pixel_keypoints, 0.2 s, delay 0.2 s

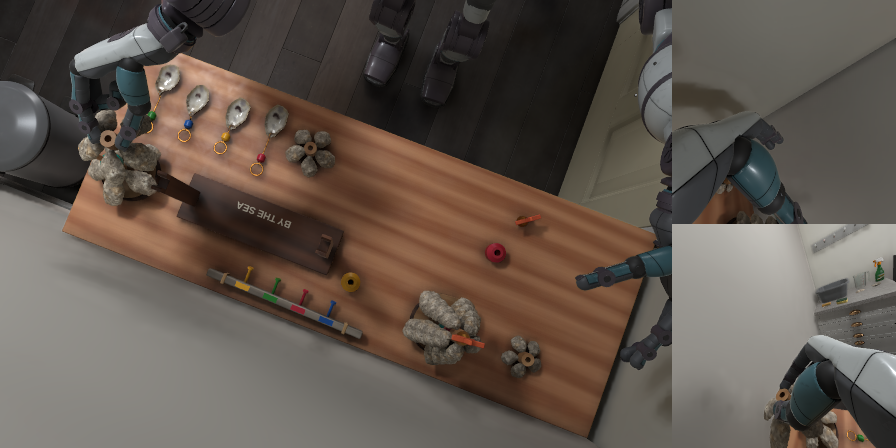R -323 -128 842, -22 82 52, -96 -27 3, 8, tips 22 38 153, 24 77 154, 9 55 79. L 386 132 823, -80 59 10, -59 -77 -23, 119, tips 21 14 152, 30 -130 154, 6 -130 154. Base. Camera 1166, 0 -8 -100

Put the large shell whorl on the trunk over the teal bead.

R243259557243374554230366554t501511497i501490497m500500500 L848565500i500500500m500500500 B500500500
